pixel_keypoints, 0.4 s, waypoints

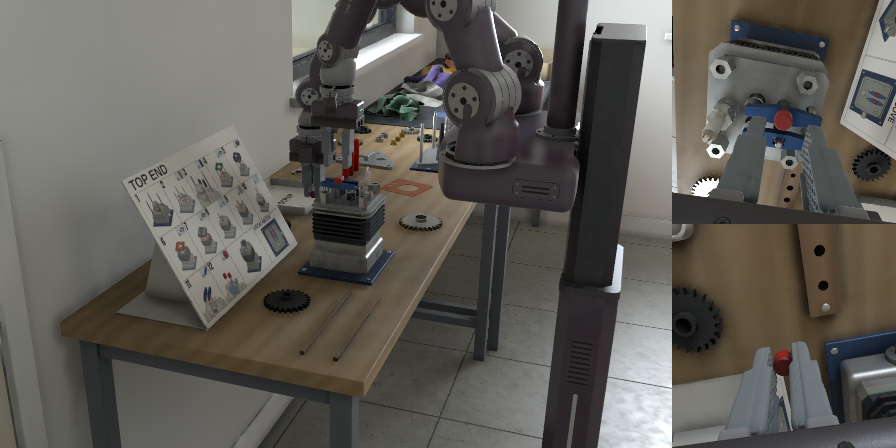R -51 -74 1798, 1 94 35, 94 11 -32, 15. L 3 -128 1600, 0 94 35, -94 -12 32, 30. Base. Camera 694, 0 -93 -36

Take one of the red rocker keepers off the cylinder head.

R471420525468493523476495526 L501317499489402500512406500 B500500500
